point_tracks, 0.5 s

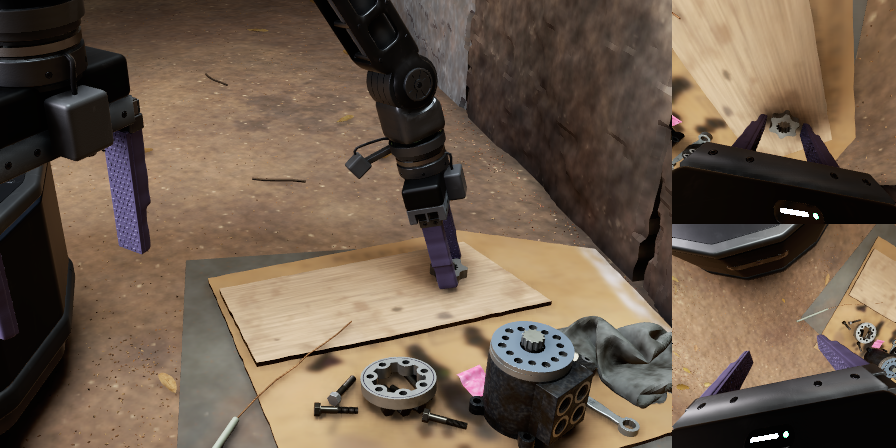R -183 33 548, -1 87 50, 52 -42 74, 110. L 150 54 1058, 28 86 43, 19 -49 85, 59. Camera 601, 1 -87 -50
0: (39.1, 107.3, 0.489)
1: (-9.6, 318.8, 0.500)
2: (136.2, 230.6, 0.597)
10: (427.4, 184.2, 1.006)
11: (449.9, 248.2, 1.091)
12: (445.5, 279.8, 1.024)

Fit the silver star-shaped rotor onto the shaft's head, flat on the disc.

0: (38.6, 107.5, 0.489)
1: (-9.7, 319.0, 0.500)
2: (136.1, 230.6, 0.597)
10: (427.7, 184.5, 1.006)
11: (449.3, 253.1, 1.081)
12: (446.3, 275.0, 1.035)
